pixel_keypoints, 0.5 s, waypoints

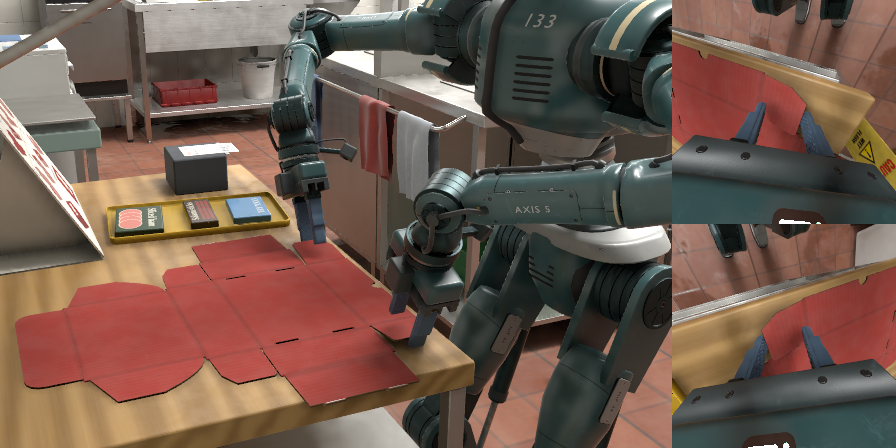R -38 23 1393, 17 99 -3, 36 -9 -93, 50. L 94 129 1101, -16 74 65, 37 65 -66, 50. Base. Camera 523, 0 -94 -34

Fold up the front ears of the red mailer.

R468383476477495468491483467 L584491506570611516549552510 B500500500
